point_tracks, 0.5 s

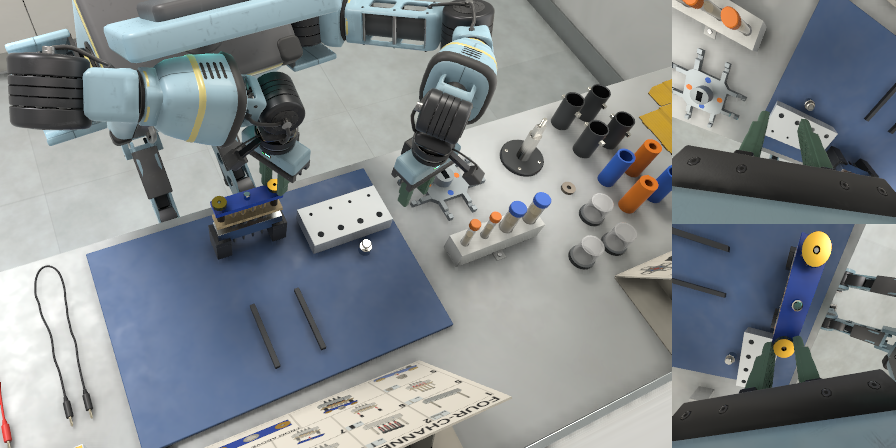R -111 -74 1080, -11 52 85, -80 -55 23, 25. L 142 -57 1100, -11 52 85, -77 49 -41, 38. Base. Camera 1066, 11 -52 -85
0: (275.1, 139.6, 0.978)
1: (283.3, 188.7, 1.074)
2: (264.0, 175.5, 1.085)
10: (428.8, 151.1, 0.999)
11: (401.1, 199.4, 1.089)
12: (424.0, 184.5, 1.112)
base: (0.000, 0.000, 0.000)

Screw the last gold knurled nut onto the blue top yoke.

0: (275.2, 140.6, 0.979)
1: (286.6, 191.8, 1.074)
2: (260.7, 173.9, 1.088)
10: (428.9, 151.2, 0.999)
11: (401.2, 199.4, 1.088)
12: (424.1, 184.6, 1.112)
